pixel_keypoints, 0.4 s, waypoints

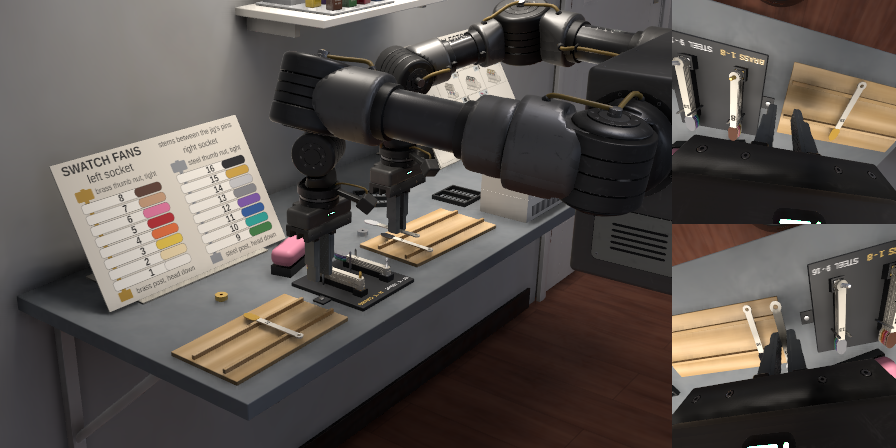R 112 2 1789, 0 93 37, -63 29 -72, 9. L -27 76 1605, 0 93 38, -63 29 -72, 21. Base. Camera 743, 0 -93 -37

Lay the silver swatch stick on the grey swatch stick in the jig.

R537424470539517469532521472 L448507455441619455458605456 B500500500
